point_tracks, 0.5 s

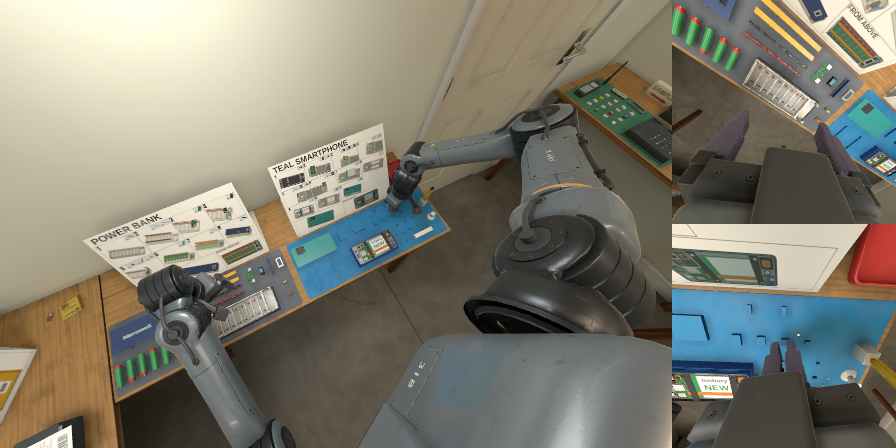R 224 -59 962, 0 41 91, 76 -59 26, 10. L -317 204 654, 0 41 91, 62 -72 32, 94. Base. Head -52 66. Camera 902, 0 -41 -91
0: (400.0, 191.6, 0.852)
1: (389.9, 209.9, 0.958)
2: (395.3, 205.5, 0.966)
10: (190.6, 293.7, 0.545)
11: (231.0, 283.1, 0.673)
12: (197.7, 318.5, 0.636)
base: (0.000, 0.000, 0.000)
head: (-0.906, 1.152)

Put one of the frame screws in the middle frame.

0: (401.4, 189.1, 0.886)
1: (390.9, 206.5, 0.992)
2: (397.2, 203.5, 0.998)
10: (190.5, 293.8, 0.545)
11: (230.9, 283.2, 0.673)
12: (197.6, 318.6, 0.636)
